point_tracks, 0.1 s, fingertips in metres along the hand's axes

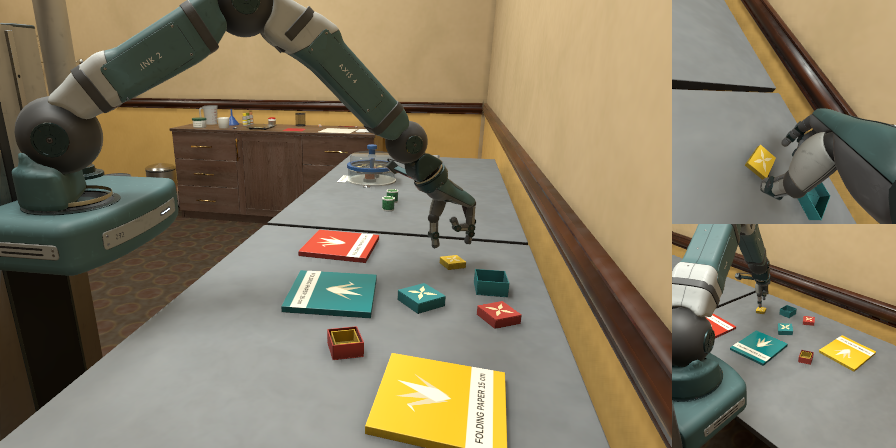R 237 32 972, 2 95 32, 97 -10 24, 37, tips 15 11 124, 15 83 126, 6 43 74. Camera 1175, 0 -95 -31
0: (454.9, 181.1, 0.934)
1: (438.4, 240.0, 0.965)
2: (463.7, 237.2, 0.978)
3 thumb: (0.015, 0.011, 0.124)
4 index: (0.015, 0.083, 0.126)
5 middle: (0.006, 0.043, 0.074)

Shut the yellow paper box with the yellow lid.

0: (456.2, 188.7, 0.946)
1: (439.9, 246.6, 0.978)
2: (465.0, 243.5, 0.992)
